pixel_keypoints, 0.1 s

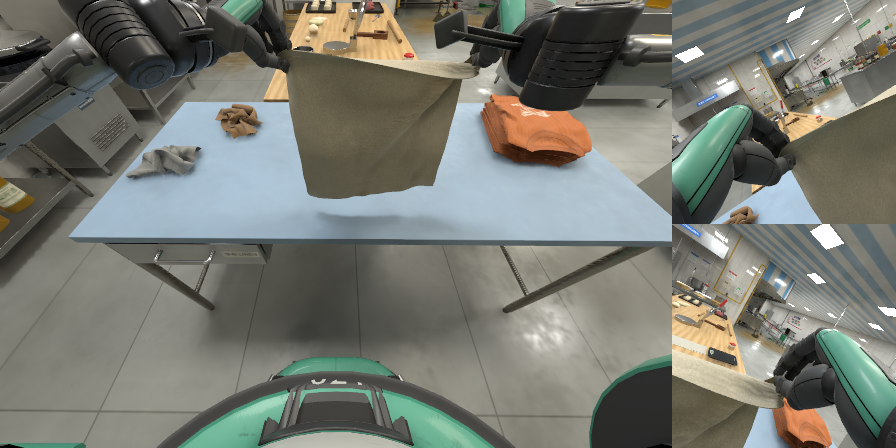R 232 -273 366, 9 -15 98, 26 -95 -17, 0, tips 16 46 122, 21 57 125, 4 54 124, -13 52 122, -28 54 109. L -88 -273 372, 39 -1 92, -21 97 10, 0, tips 17 -43 123, 21 -55 125, 4 -50 126, -13 -47 122, -28 -50 109. Base. Head 0 48. Camera 1323, 0 -60 -80

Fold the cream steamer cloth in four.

R697157499638259499642240499t501509496i499492497m499498499r500500500l500500500 L385154499t501487495i500506498m500505498r500500500l500500500 B500500500
